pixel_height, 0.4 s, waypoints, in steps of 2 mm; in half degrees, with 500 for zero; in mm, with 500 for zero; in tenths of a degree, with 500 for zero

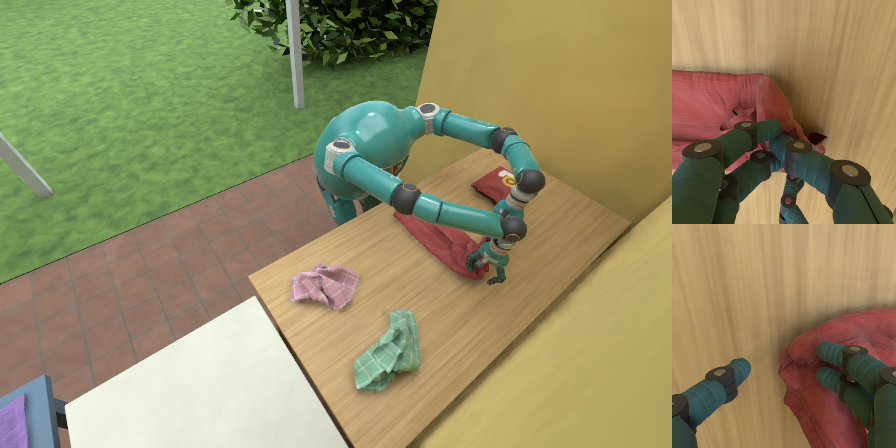R 506 902 555, 1 100 0, -58 0 81, 53, tips 0 -36 145, 12 34 147, -12 34 147. L 557 842 670, -10 99 -8, 58 -1 -81, 0, tips 0 -3 143, 12 -10 147, -12 2 144. Base. Camera 1763, 2 76 65, 100 -2 0

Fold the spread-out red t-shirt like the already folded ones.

R479274425500500500501t500500500i500500500m500500500 L492235461500500500501t500475481i500526487m500519488 B500500500
